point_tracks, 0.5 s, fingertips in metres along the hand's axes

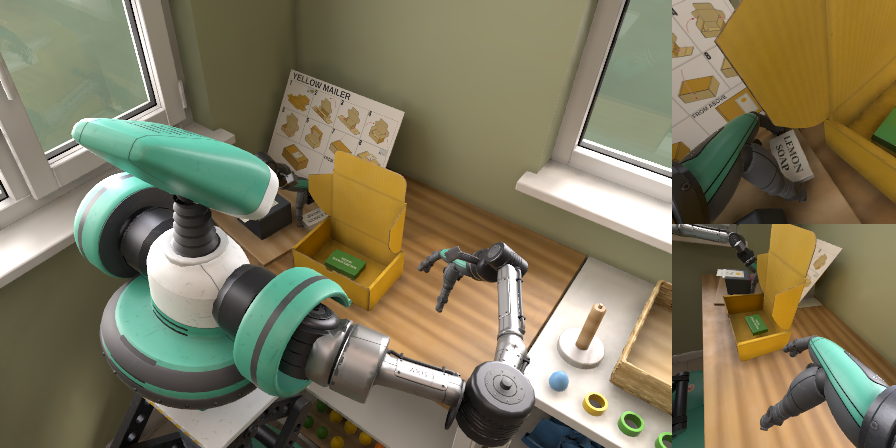R 215 139 1253, -41 72 56, -16 -66 73, 96, tips 15 -12 123, 24 105 124, 7 106 125, -10 40 66, -22 39 60. L -58 -25 1595, 18 87 47, -81 40 -42, 95, tips 15 8 124, 24 -101 126, 6 -104 125, -10 -40 66, -22 -39 59. Base. Camera 1886, -1 -74 -67
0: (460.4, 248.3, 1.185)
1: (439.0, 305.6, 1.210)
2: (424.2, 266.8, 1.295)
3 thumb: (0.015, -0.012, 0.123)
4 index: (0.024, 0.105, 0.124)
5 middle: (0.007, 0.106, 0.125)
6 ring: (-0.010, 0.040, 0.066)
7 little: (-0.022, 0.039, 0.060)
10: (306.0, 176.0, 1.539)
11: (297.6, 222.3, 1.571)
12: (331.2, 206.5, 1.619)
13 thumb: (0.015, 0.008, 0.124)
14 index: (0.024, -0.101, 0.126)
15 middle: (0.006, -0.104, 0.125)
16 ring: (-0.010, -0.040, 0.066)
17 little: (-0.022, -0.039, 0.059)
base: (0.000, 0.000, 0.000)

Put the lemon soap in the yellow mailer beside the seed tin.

0: (460.5, 248.4, 1.185)
1: (439.1, 305.7, 1.210)
2: (424.3, 266.8, 1.294)
7 little: (-0.021, 0.039, 0.060)
10: (305.7, 176.4, 1.539)
11: (302.3, 220.3, 1.578)
12: (326.2, 209.0, 1.613)
13 thumb: (0.015, -0.014, 0.124)
14 index: (0.024, -0.089, 0.125)
15 middle: (0.007, -0.090, 0.125)
17 little: (-0.021, -0.039, 0.059)
